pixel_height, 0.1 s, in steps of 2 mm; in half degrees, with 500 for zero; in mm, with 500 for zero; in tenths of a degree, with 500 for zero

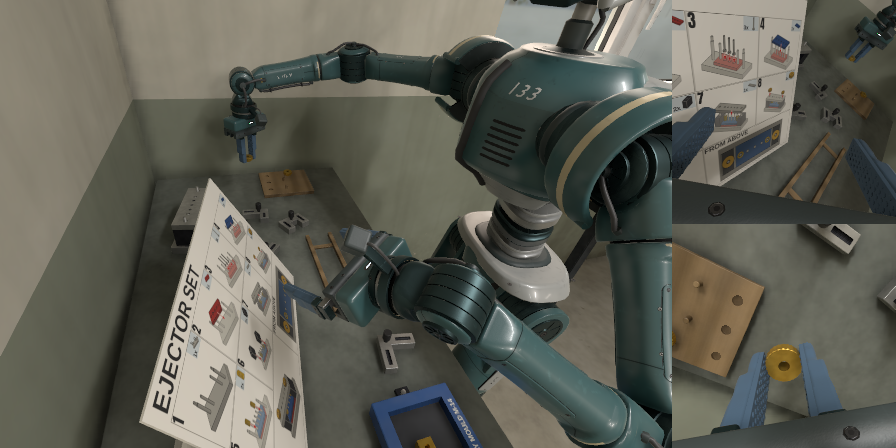R -227 441 926, 0 100 0, -55 0 -83, 26. L 5 331 365, -62 40 68, 62 -28 73, 110. Base. Camera 1424, 4 58 81, 100 -7 0

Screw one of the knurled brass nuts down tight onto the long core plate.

R247155491500500500474 L321261547 B513502520
